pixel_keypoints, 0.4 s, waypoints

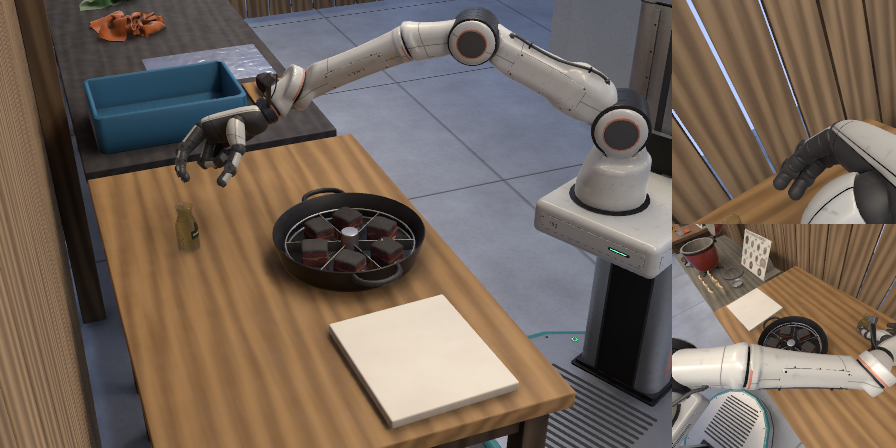R -288 -107 1940, -28 90 -34, -93 -16 33, 72, tips 22 20 177, 34 113 178, 9 114 178, -14 57 93, -30 55 84. Camera 1042, -2 -85 -52

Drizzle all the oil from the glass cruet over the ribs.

done
